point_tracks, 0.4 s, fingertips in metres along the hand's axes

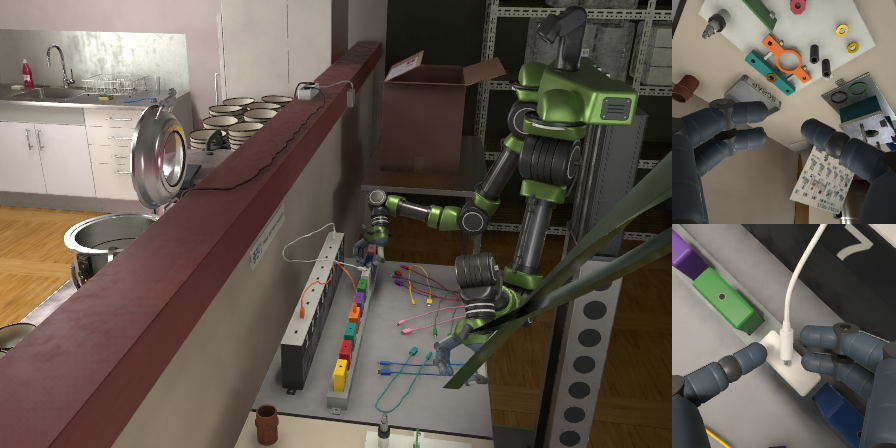R 94 145 2161, -44 90 3, -64 -34 69, 25, tips 0 -22 130, 12 20 131, -12 20 130. L 241 327 1294, -40 89 22, 52 42 -75, 25, tips 0 22 129, 12 -20 131, -12 -20 131. Base. Camera 1097, 1 -92 -39
0: (377.2, 233.6, 2.156)
1: (366.3, 267.0, 2.145)
2: (357.7, 262.0, 2.176)
3 thumb: (0.000, -0.022, 0.130)
4 index: (0.012, 0.020, 0.131)
5 middle: (-0.012, 0.020, 0.130)
10: (476.1, 330.7, 1.267)
11: (457.4, 386.2, 1.277)
12: (443.2, 373.1, 1.311)
13 thumb: (0.000, 0.022, 0.129)
14 index: (0.012, -0.020, 0.131)
15 middle: (-0.012, -0.020, 0.131)
base: (0.000, 0.000, 0.000)

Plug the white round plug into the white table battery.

0: (374.2, 238.1, 2.157)
1: (363.3, 271.5, 2.146)
2: (354.8, 266.4, 2.177)
3 thumb: (0.000, -0.022, 0.129)
10: (475.8, 330.7, 1.267)
11: (457.1, 386.2, 1.278)
12: (443.1, 373.1, 1.311)
13 thumb: (0.000, 0.021, 0.130)
14 index: (0.012, -0.021, 0.131)
15 middle: (-0.012, -0.021, 0.131)
